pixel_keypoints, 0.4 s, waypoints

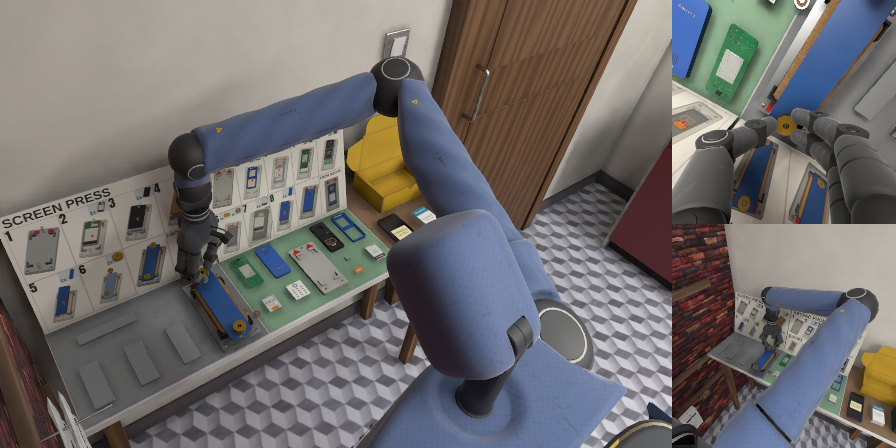R -324 109 1291, -9 72 69, -42 60 -68, 17, tips 0 -20 176, 15 18 178, -15 20 178. Base. Camera 1057, 9 -72 -69

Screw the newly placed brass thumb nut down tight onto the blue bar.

R363513499371564492362567506t500514494i500490496m500489496 B500500500
